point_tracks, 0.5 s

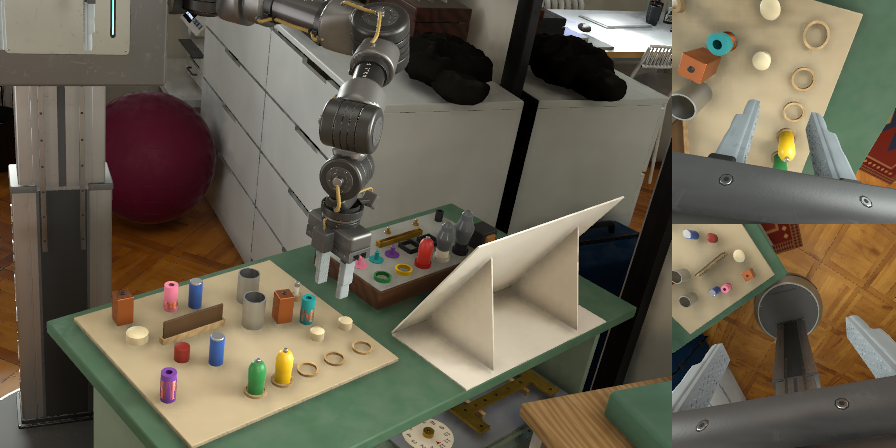R -433 -273 1321, -12 88 46, -93 5 -36, 110. L -7 100 1501, -12 88 46, 64 43 -64, 45. Base. Camera 925, 12 -88 -46
0: (42.5, -41.9, 1.266)
1: (89.7, 40.8, 1.344)
2: (-1.9, 39.2, 1.298)
10: (339.5, 219.9, 1.446)
11: (343.1, 291.3, 1.480)
12: (318.9, 273.4, 1.522)
base: (0.000, 0.000, 0.000)

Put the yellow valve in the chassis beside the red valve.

0: (42.2, -41.9, 1.266)
1: (89.6, 40.8, 1.344)
2: (-2.0, 39.2, 1.298)
10: (299.1, 253.5, 1.375)
11: (303.9, 327.7, 1.409)
12: (279.6, 308.0, 1.451)
